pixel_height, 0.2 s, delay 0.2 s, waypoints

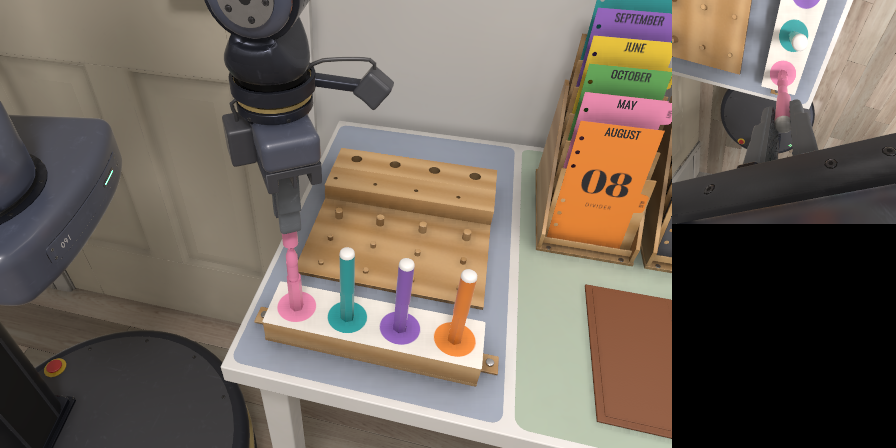R -55 357 396, 0 100 0, 31 0 -95, 15. Base. Camera 537, -1 69 73, 100 2 0

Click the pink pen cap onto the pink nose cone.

R287222165500519500485 B499500500
